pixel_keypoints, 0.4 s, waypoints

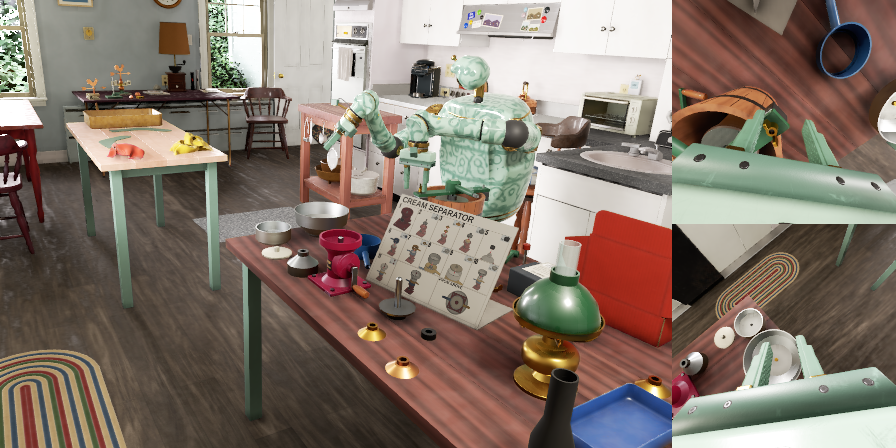R -30 -288 2055, -67 71 23, -1 -32 95, 34. L 265 -125 1870, -3 95 32, -85 -19 49, 54. Base. Camera 709, 4 -95 -32

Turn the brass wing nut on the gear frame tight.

R513345500 L572388506561438504578444507 B500500500
